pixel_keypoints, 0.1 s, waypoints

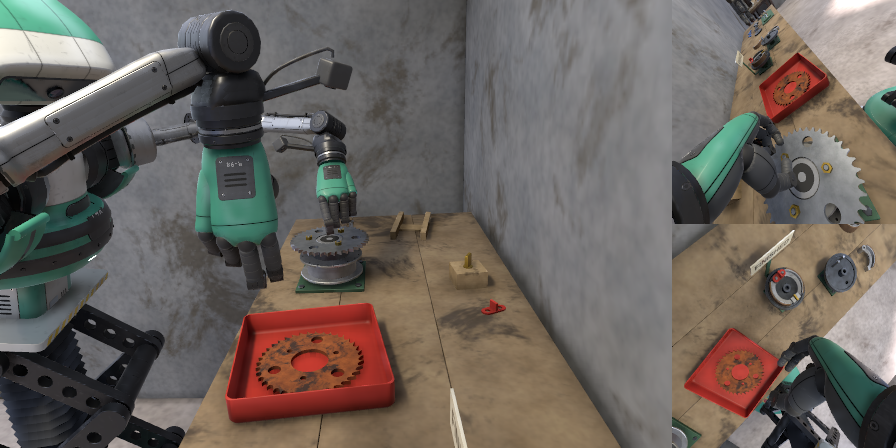R -78 30 523, 0 52 85, 10 85 -52, 39, tips 16 19 124, 24 74 125, 6 73 125, -10 40 66, -22 39 60. L -12 17 933, 7 94 32, -6 -32 95, 11, tips 18 -28 107, 18 -66 108, 6 -44 74, -10 -40 66, -21 -39 59. Base. Camera 1249, -7 -95 -32

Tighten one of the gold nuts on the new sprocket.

R416445500429508498432572502t500500500i500500500m500500500r500500499l501500500 L496434494497517495505525491t500500500i500500500m501500499r500500500l500500500 B500500500
